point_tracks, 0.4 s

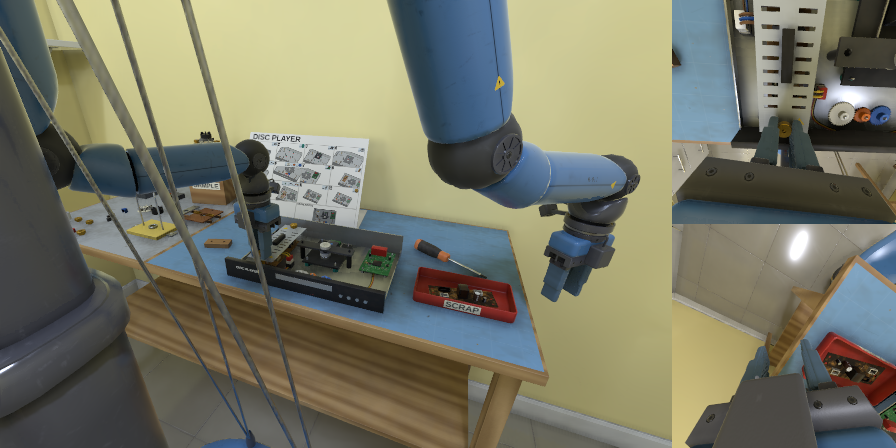R 435 127 592, -1 90 43, -95 12 -29, 46. L -178 65 730, -1 90 43, 88 21 -42, 19. Base. Camera 436, 1 -90 -43
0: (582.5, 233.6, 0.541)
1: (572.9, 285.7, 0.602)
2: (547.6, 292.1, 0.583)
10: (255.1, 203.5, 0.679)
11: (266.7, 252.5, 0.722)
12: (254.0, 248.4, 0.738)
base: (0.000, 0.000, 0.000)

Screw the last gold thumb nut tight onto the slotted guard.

0: (582.4, 233.5, 0.541)
1: (572.9, 285.6, 0.602)
2: (547.5, 292.1, 0.582)
10: (254.8, 203.2, 0.678)
11: (265.0, 252.3, 0.721)
12: (255.0, 248.1, 0.738)
